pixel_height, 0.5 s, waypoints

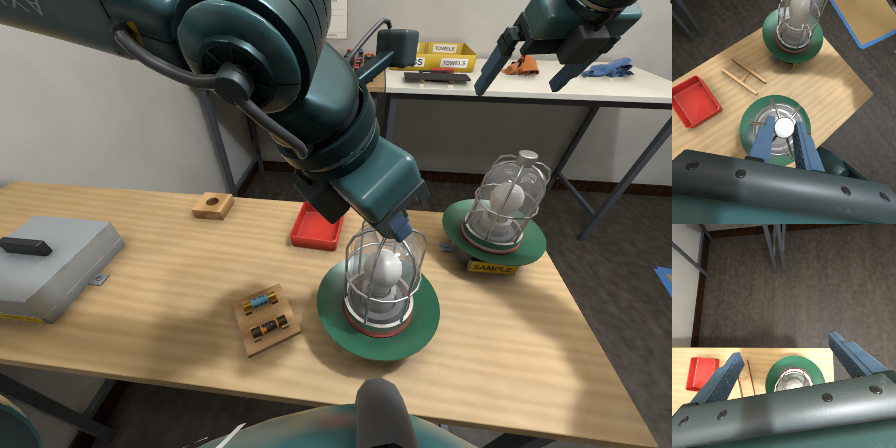R 279 132 464, -3 85 52, 100 -2 9, 110. L 56 200 228, 45 85 28, 53 0 -85, 24. Base. Head 7 42. Camera 406, 0 67 74, 100 0 0

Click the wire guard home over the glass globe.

R519083274 L385237180499500501490
